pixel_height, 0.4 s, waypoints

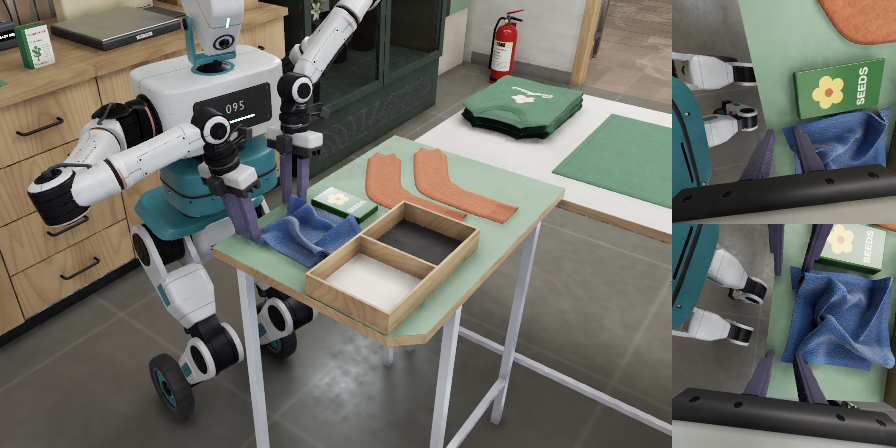R -195 761 1144, 19 98 7, 77 -10 -63, 34. L -101 761 1272, -3 98 -19, 78 -9 -61, 35. Base. Camera 777, 0 55 84, 100 1 0

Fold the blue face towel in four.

R247231013500500500466 L293200013499500499466
